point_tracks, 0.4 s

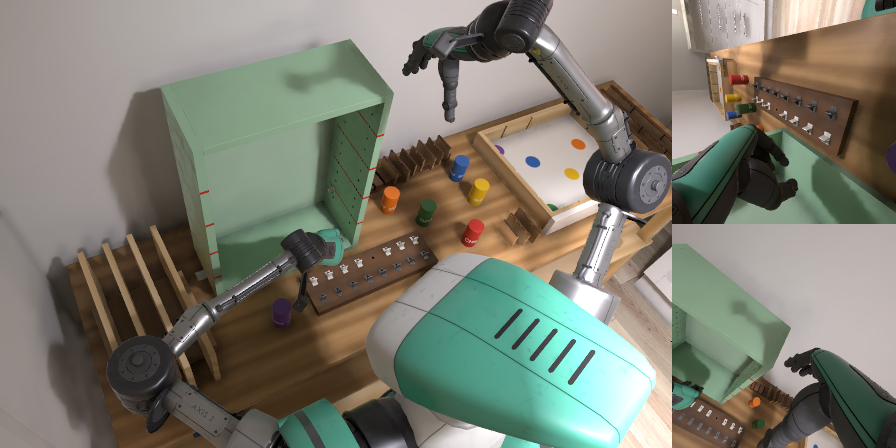R 150 -214 866, -10 57 81, -46 -75 47, 96, tips 15 -12 123, 21 106 124, 4 106 125, -13 107 122, -28 104 102. L -54 60 1195, -43 -6 90, -90 -7 -44, 10, tips 15 -29 124, 15 -64 126, 7 -44 74, -10 -40 66, -22 -39 59. Base. Camera 1126, 10 -57 -81
0: (448.7, 24.5, 0.768)
1: (448.7, 113.4, 0.839)
2: (409.4, 67.5, 0.893)
3: (0.015, -0.012, 0.123)
4: (0.021, 0.106, 0.124)
5: (0.004, 0.106, 0.125)
6: (-0.013, 0.107, 0.122)
7: (-0.028, 0.104, 0.102)
10: (334.0, 256.4, 1.087)
11: (304.5, 249.8, 1.188)
12: (316.8, 250.5, 1.201)
13: (0.015, -0.029, 0.124)
14: (0.015, -0.064, 0.126)
15: (0.007, -0.044, 0.074)
16: (-0.010, -0.040, 0.066)
17: (-0.022, -0.039, 0.059)
base: (0.000, 0.000, 0.000)

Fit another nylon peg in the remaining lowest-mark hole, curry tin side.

0: (448.7, 24.5, 0.768)
1: (448.7, 113.4, 0.839)
2: (409.4, 67.4, 0.893)
10: (331.4, 250.8, 1.078)
11: (306.8, 257.8, 1.184)
12: (319.2, 255.8, 1.194)
13: (0.015, -0.030, 0.124)
15: (0.006, -0.044, 0.073)
17: (-0.021, -0.039, 0.059)
